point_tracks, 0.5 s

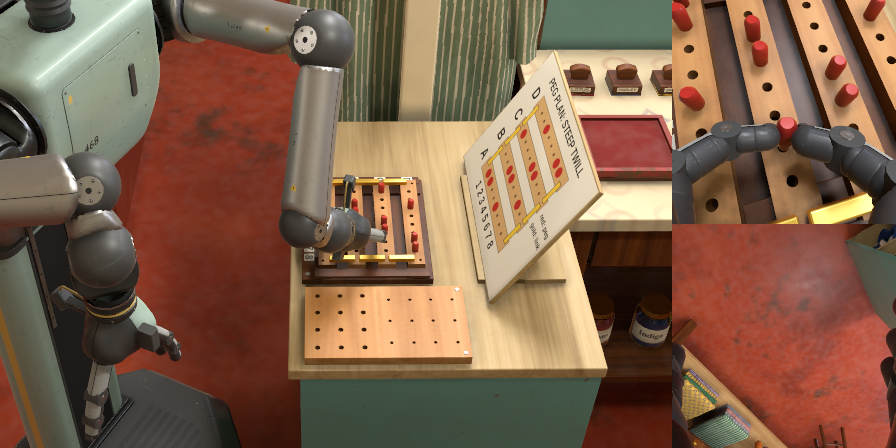R -265 205 1283, -1 74 68, 44 -60 67, 126, tips 0 -75 145, 23 74 147, 0 74 147, -23 74 147. L 38 12 1867, 22 1 98, 96 20 -21, 6, tips 0 14 129, 23 -95 136, 0 -10 131, -23 -95 135. Base. Camera 1300, 1 -74 -67
0: (114.1, 320.6, 1.202)
1: (92.4, 426.0, 1.235)
2: (158.7, 344.7, 1.332)
3: (0.000, -0.075, 0.145)
4: (0.023, 0.074, 0.147)
5: (0.000, 0.074, 0.147)
6: (-0.023, 0.074, 0.147)
10: (342.0, 229.1, 1.750)
11: (362.4, 230.7, 1.864)
12: (348.9, 227.8, 1.870)
13: (0.000, 0.014, 0.129)
14: (0.023, -0.095, 0.136)
15: (0.000, -0.010, 0.131)
16: (-0.023, -0.095, 0.135)
base: (0.000, 0.000, 0.000)

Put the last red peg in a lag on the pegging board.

0: (114.1, 320.7, 1.202)
1: (92.3, 426.1, 1.235)
2: (158.6, 344.8, 1.332)
10: (342.2, 230.9, 1.754)
11: (361.6, 232.1, 1.868)
12: (350.0, 229.7, 1.873)
13: (0.000, 0.013, 0.129)
14: (0.023, -0.098, 0.133)
15: (0.000, -0.007, 0.129)
